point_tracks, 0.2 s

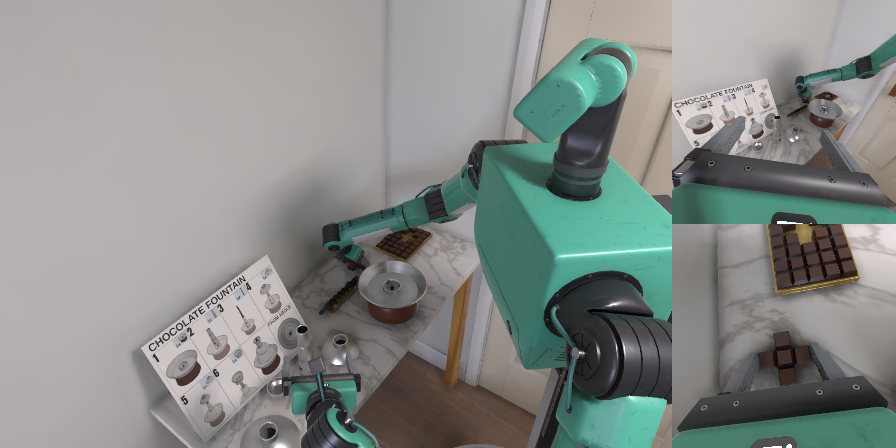R 73 127 1755, 39 41 82, 78 32 -53, 76. L -35 267 952, -13 -31 94, 99 -2 13, 110. Base. Camera 1163, -5 -81 -59
0: (342.7, 246.1, 1.656)
1: (344.9, 253.8, 1.780)
2: (366.5, 263.5, 1.729)
10: (323.6, 401.3, 0.840)
11: (350.2, 358.8, 0.961)
12: (283.3, 362.6, 0.944)
base: (0.000, 0.000, 0.000)

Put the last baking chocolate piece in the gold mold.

0: (342.7, 244.5, 1.652)
1: (345.3, 252.5, 1.775)
2: (366.1, 261.8, 1.726)
10: (323.7, 401.4, 0.840)
11: (350.2, 358.9, 0.961)
12: (283.3, 362.6, 0.944)
